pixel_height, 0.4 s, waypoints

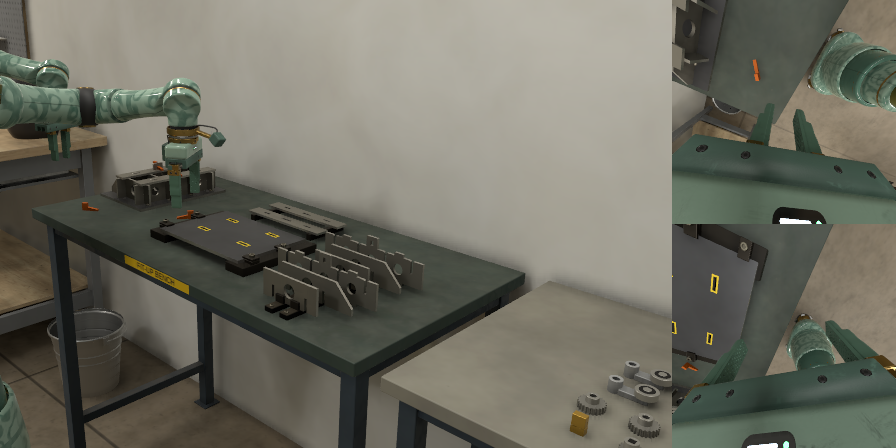R -317 460 1536, 0 100 0, -14 0 -99, 110. L -733 475 1927, 0 100 0, -47 1 -88, 28. Base. Camera 650, 1 32 95, 100 -3 0

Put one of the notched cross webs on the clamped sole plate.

R186194188500500500500 L060154175500500500500 B508454491
